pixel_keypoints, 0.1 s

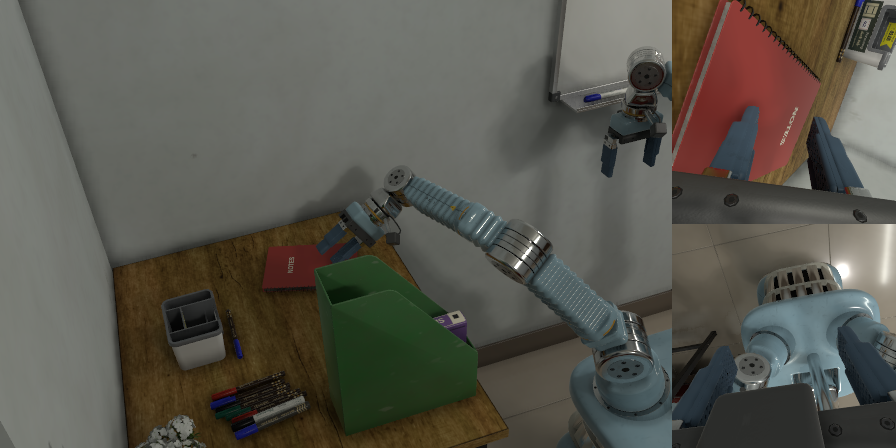R 636 -129 1551, 8 81 59, 95 -24 19, 94. L -14 66 1594, -74 67 12, -58 -52 -63, 45. Camera 1037, -8 -80 -59

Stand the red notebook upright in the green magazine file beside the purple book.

R798336500766419500812401500 L553490498505533497523556500
